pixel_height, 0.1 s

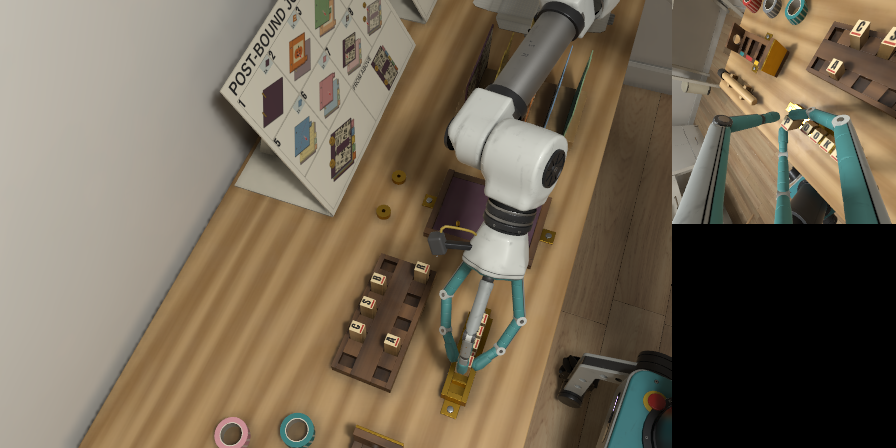R 100 876 295, -24 78 -57, 32 62 71, 18, tips 0 -14 199, 15 6 199, -15 7 199. Camera 966, -7 86 51, 100 8 0

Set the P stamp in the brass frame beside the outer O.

R463363073500501500485t500500500i495499499m505499499
